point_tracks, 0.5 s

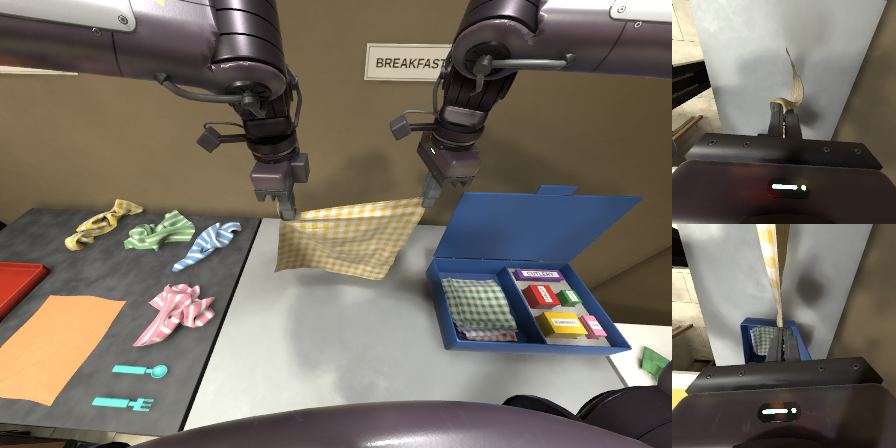R 179 -48 442, -1 67 74, -12 -74 66, 2. L -87 -24 421, 2 67 75, 6 -74 66, 2. Base. Head -5 48. Camera 677, 0 -67 -75
0: (450.0, 141.3, 0.353)
1: (428.3, 202.4, 0.435)
2: (424.0, 195.0, 0.449)
10: (274.4, 152.1, 0.332)
11: (289.7, 205.9, 0.428)
12: (287.4, 214.1, 0.414)
base: (0.000, 0.000, 0.000)
head: (-0.088, 0.839)

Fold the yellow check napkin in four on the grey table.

0: (447.3, 141.8, 0.355)
1: (426.5, 202.2, 0.438)
2: (422.7, 195.4, 0.451)
10: (276.0, 152.4, 0.333)
11: (288.8, 206.3, 0.429)
12: (286.6, 214.0, 0.415)
